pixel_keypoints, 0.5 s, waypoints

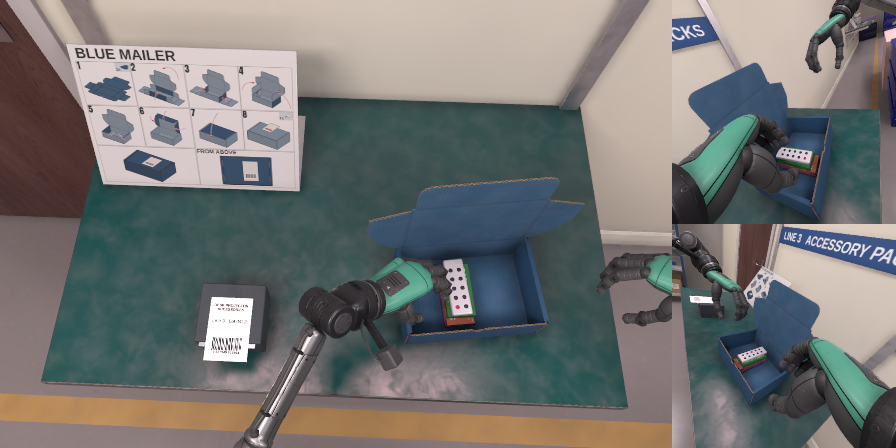R 435 119 865, -40 41 82, -60 -80 11, 43, tips 15 18 125, 21 76 126, 4 75 125, -13 75 121, -27 78 109. L 152 132 914, 43 40 81, -69 72 0, 39, tips 15 -21 124, 21 -75 125, 4 -75 125, -12 -75 122, -27 -78 110. Base. Camera 1848, 0 -40 -91

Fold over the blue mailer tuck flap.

R851461494766515474758459478t500502500i500499500m500499500r500499500l500499500 L501588498550628480556568486t500502500i500501500m500501500r500500500l500501500 B500500500
